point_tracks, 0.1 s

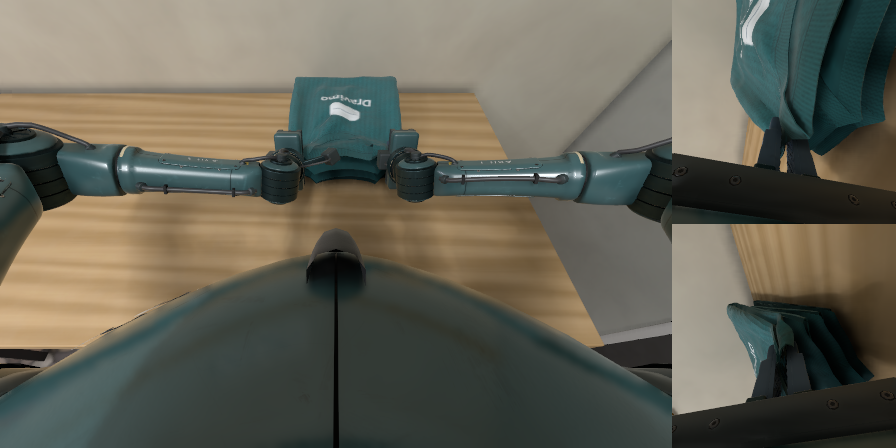R 130 -177 597, 0 -50 87, 1 87 50, 8. L -89 -173 592, 1 -50 87, 0 87 50, 8. Base. Head 0 57. Camera 1277, 0 -54 -84
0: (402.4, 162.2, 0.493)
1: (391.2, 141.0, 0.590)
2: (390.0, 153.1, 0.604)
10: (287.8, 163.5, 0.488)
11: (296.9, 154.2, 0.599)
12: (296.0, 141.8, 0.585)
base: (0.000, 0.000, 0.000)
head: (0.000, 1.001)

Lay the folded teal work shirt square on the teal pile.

0: (402.0, 163.6, 0.496)
1: (390.9, 143.2, 0.594)
2: (389.8, 154.0, 0.606)
10: (288.0, 165.2, 0.491)
11: (297.1, 155.6, 0.602)
12: (296.2, 143.5, 0.588)
head: (0.001, 0.998)
